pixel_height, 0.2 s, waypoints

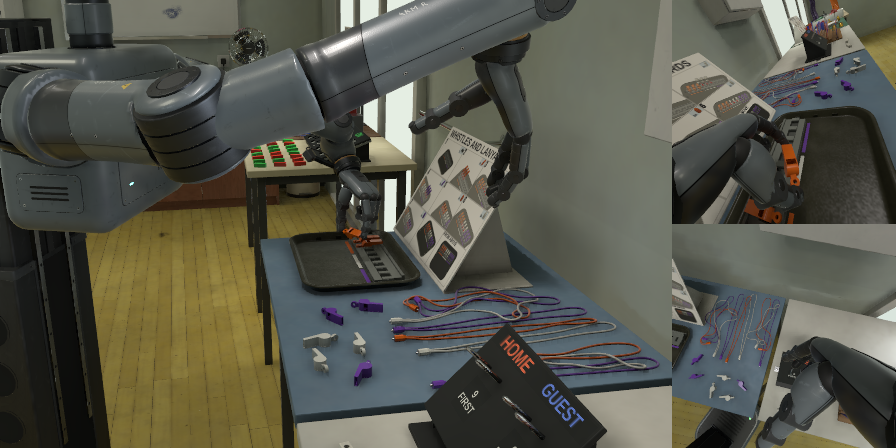R 146 173 825, -57 75 35, 79 61 0, 96, tips 17 -13 122, 29 106 123, 6 107 125, -18 107 121. L 38 481 1495, -12 97 -19, -71 5 70, 39, tips 17 -9 123, 27 -85 125, 6 -44 71, -13 -40 64. Base. Camera 558, 0 30 95, 100 1 0

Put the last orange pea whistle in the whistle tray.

R458154385t500500500i500500500m500500500r500500500 L356224076489469509497t500498500i500502500m500500500r500500501 B500500500
